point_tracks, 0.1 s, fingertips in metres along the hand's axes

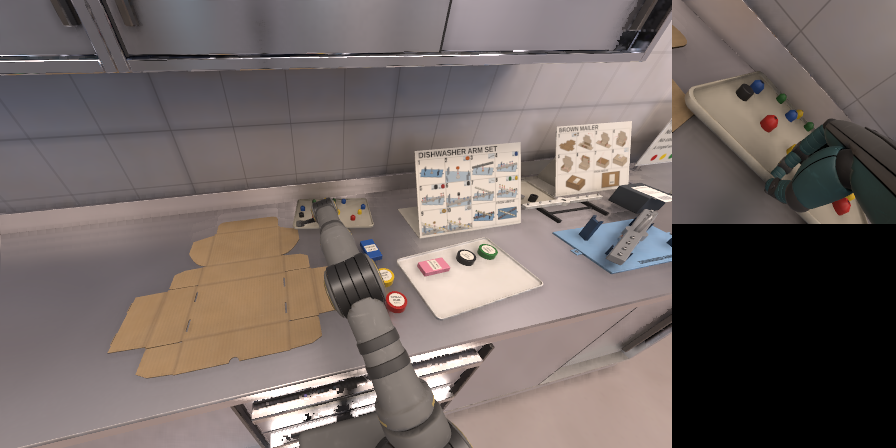R -46 8 891, 0 66 75, -1 -75 66, 0, tips 13 34 103, 14 45 104, 5 38 53. Base. Camera 565, 0 -80 -61
0: (321.2, 201.3, 0.801)
1: (322.4, 227.3, 0.885)
2: (322.6, 223.1, 0.898)
3 thumb: (0.013, 0.034, 0.103)
4 index: (0.014, 0.045, 0.104)
5 middle: (0.005, 0.038, 0.053)
base: (0.000, 0.000, 0.000)

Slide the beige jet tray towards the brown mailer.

0: (311.0, 204.3, 0.784)
1: (313.6, 230.5, 0.868)
2: (314.4, 226.2, 0.881)
3 thumb: (0.014, 0.041, 0.101)
4 index: (0.015, 0.038, 0.101)
